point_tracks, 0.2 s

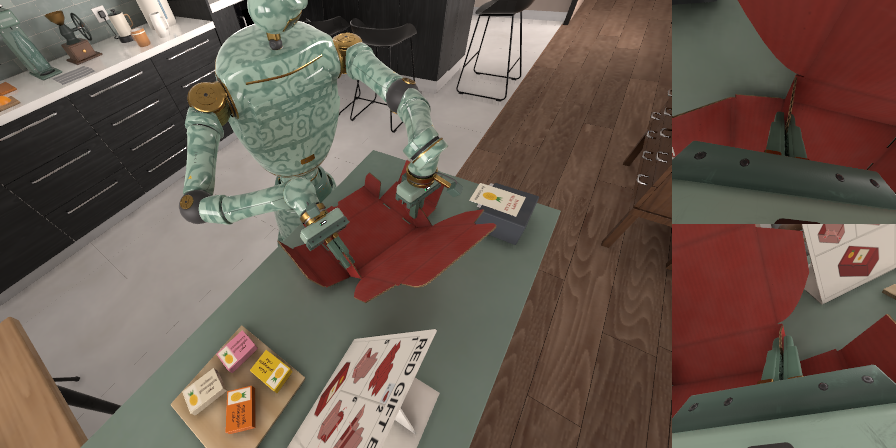R 28 90 722, 59 80 -14, -79 53 -31, 2. L 211 -32 806, 10 62 78, -79 53 -31, 2. Base. Camera 674, -12 -64 -76
0: (317.7, 220.5, 0.739)
1: (350.4, 258.0, 0.726)
2: (343.2, 263.2, 0.719)
10: (419.4, 178.0, 0.712)
11: (411.4, 213.2, 0.802)
12: (417.3, 208.9, 0.809)
base: (0.000, 0.000, 0.000)

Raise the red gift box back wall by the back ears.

0: (317.7, 220.3, 0.740)
1: (357.0, 252.9, 0.732)
2: (336.7, 267.7, 0.713)
10: (419.5, 178.4, 0.712)
11: (411.4, 213.6, 0.802)
12: (417.1, 209.4, 0.809)
